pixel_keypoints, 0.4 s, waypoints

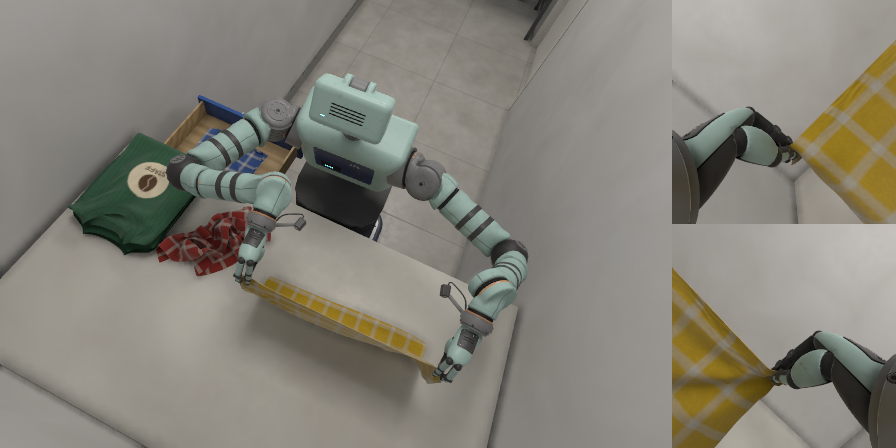R -196 121 810, -29 84 46, -23 40 -89, 0, tips 12 37 105, 19 40 105, 3 40 106. L 211 307 762, -34 79 51, 35 -40 85, 0, tips 13 -35 104, 18 -39 105, 4 -35 103. Base. Camera 1898, 10 -44 -89

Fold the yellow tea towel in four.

R409549502402609503398618504t507537476i495474483m502486492 L620705501592750503590762503t506464477i496525485m502510494 B500500500
